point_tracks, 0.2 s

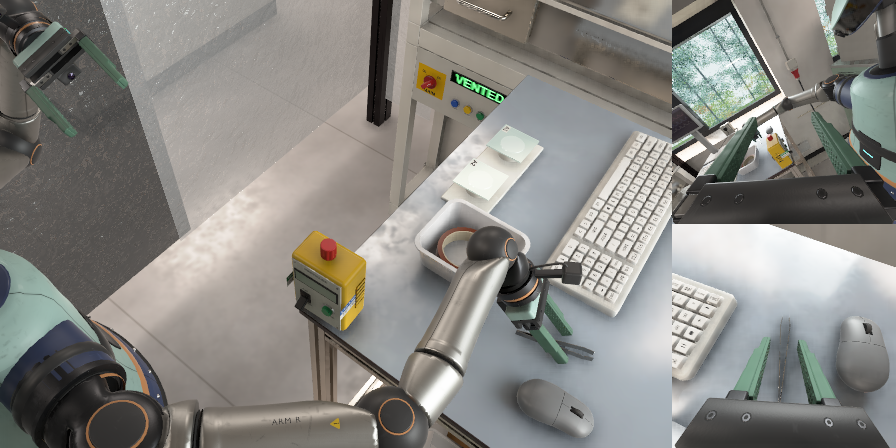R 351 184 963, 60 65 47, -35 74 -57, 40. L -316 -157 802, 66 63 -40, -71 70 -6, 80. Camera 1888, 0 -62 -79
0: (526.2, 295.8, 0.906)
1: (563.9, 325.6, 0.980)
2: (558.3, 358.3, 0.945)
10: (47.4, 53.9, 0.851)
11: (63.1, 128.8, 0.799)
12: (119.5, 75.4, 0.806)

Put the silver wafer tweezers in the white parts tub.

0: (526.5, 296.3, 0.906)
1: (564.3, 326.0, 0.980)
2: (558.8, 358.6, 0.946)
10: (47.3, 53.9, 0.851)
11: (63.0, 128.8, 0.799)
12: (119.4, 75.4, 0.806)
